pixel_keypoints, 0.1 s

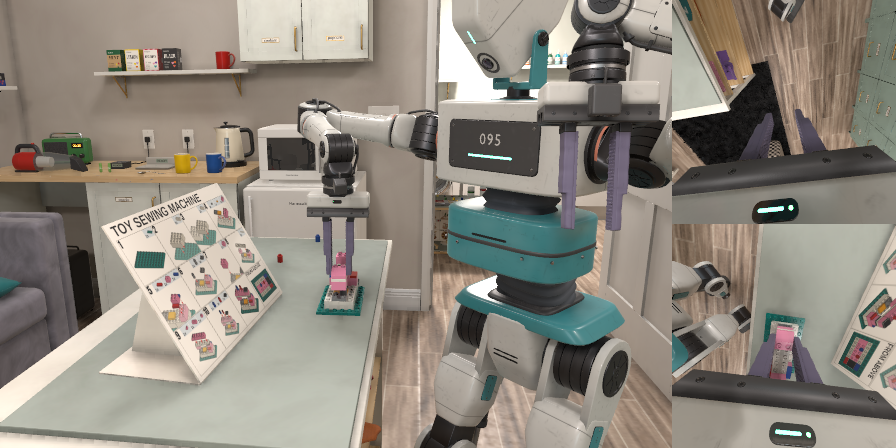R 7 96 1183, 1 97 23, -99 -1 11, 31. L 315 -5 675, -2 100 5, 99 3 -17, 41. Base. Camera 1303, -2 -97 -24

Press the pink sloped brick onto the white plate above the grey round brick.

R502485500518566499488565501 L756347500 B500500500
